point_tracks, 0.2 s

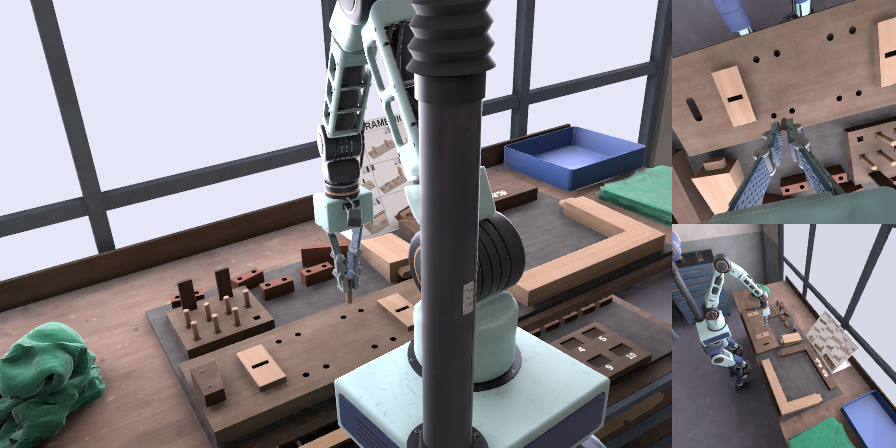R 24 108 1199, 7 90 42, -87 26 -41, 11. Base. Camera 731, -7 -90 -43
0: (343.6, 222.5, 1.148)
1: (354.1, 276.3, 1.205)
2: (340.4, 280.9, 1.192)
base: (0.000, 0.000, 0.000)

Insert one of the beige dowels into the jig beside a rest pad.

0: (352.0, 225.7, 1.150)
1: (360.3, 280.0, 1.204)
2: (351.4, 283.0, 1.196)
